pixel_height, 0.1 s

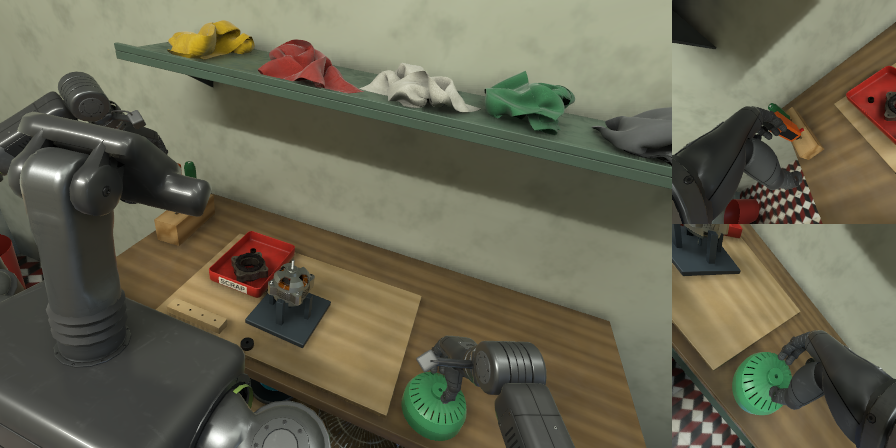R 267 615 423, 0 100 0, 2 0 100, 44, tips 15 17 124, 24 76 126, 6 76 125, -10 40 66, -21 39 59. L -400 455 829, 0 100 0, -36 0 -93, 69, tips 15 -5 124, 21 -89 125, 5 -89 125, -12 -89 122, -27 -91 109. Base. Camera 711, 6 56 83, 99 -11 0

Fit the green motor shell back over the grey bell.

R442380096500500500501t500500500i500500500m500500500r500500500l500500500 L148170255500500500501t500500500i500500500r500499500l500500500 B500500500
